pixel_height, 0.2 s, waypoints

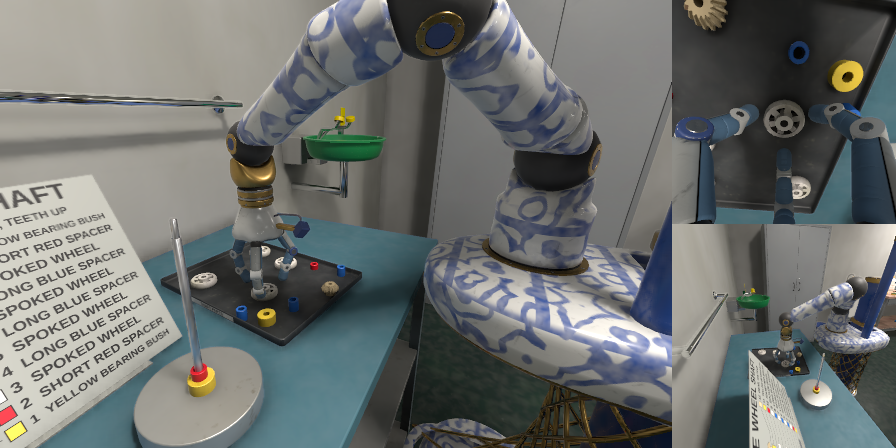R -134 299 522, 2 100 0, -82 1 -57, 60, tips 0 -38 147, 33 19 147, -33 19 147. Base. Camera 338, 0 34 94, 100 -1 0

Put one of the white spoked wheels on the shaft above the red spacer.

R263285025500500500501t500500499i500500500m500500500 B500500500
